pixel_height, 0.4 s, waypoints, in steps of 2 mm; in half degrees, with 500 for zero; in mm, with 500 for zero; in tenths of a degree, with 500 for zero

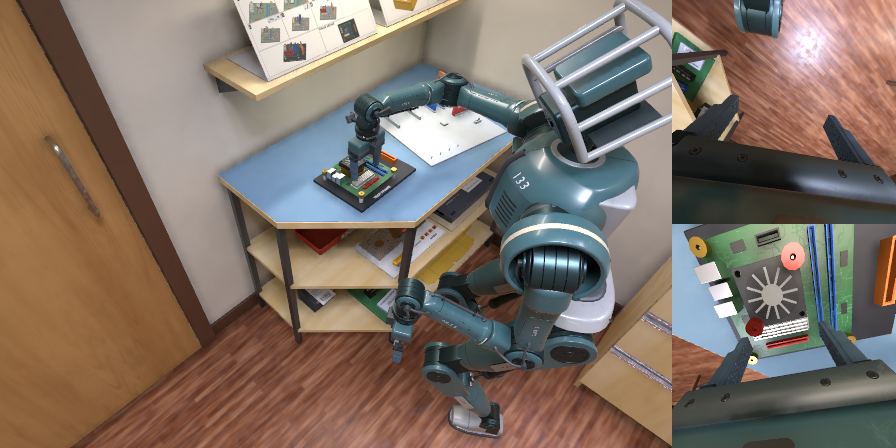R 76 816 992, 0 100 0, 70 0 71, 87. L 158 1027 540, 0 100 0, -31 0 -95, 110. Base. Camera 1697, -1 73 68, 100 2 0

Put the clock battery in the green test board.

R390152451500534499460 L400337335
